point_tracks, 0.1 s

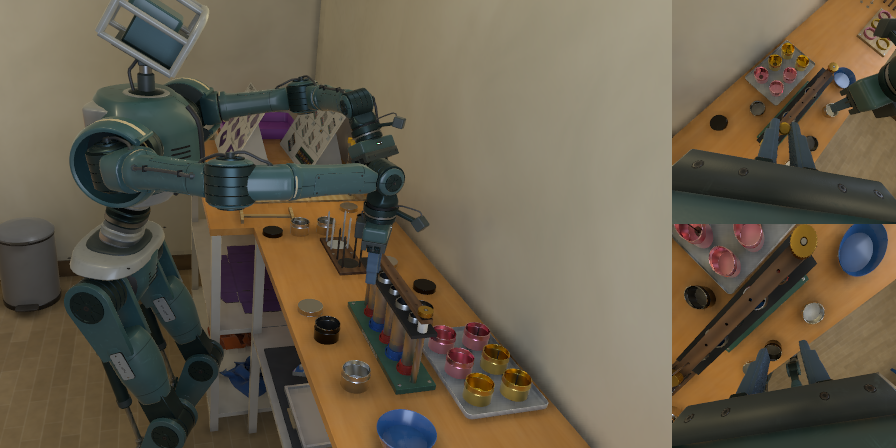R 76 99 1257, -8 91 41, -21 39 -90, 42. L 116 -74 1374, 33 94 1, -69 25 -68, 14. Base. Camera 830, 9 -91 -41
0: (378.6, 218.0, 1.208)
1: (374.3, 264.3, 1.285)
2: (369.7, 278.1, 1.230)
10: (368.8, 139.9, 1.372)
11: (381.6, 192.0, 1.362)
12: (391.3, 188.7, 1.386)
base: (0.000, 0.000, 0.000)

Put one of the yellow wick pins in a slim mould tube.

0: (378.8, 218.1, 1.208)
1: (374.4, 264.4, 1.285)
2: (369.8, 278.2, 1.230)
10: (366.9, 154.9, 1.386)
11: (381.6, 205.8, 1.381)
12: (387.2, 203.7, 1.394)
